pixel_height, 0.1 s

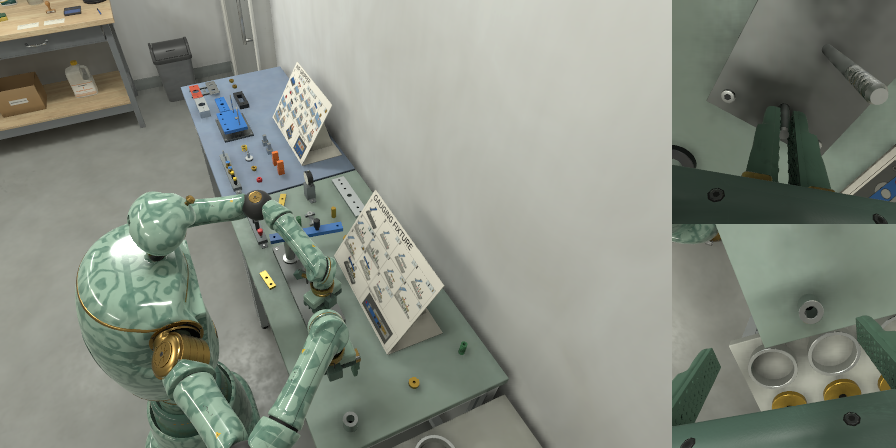R -29 1041 504, 0 100 -1, 94 0 34, 110. L -56 1196 794, 0 100 -1, 73 1 68, 8. Base. Camera 1252, -1 71 70, 100 2 0

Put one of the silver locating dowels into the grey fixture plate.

R330378211 L323312051500500500492 B500500500
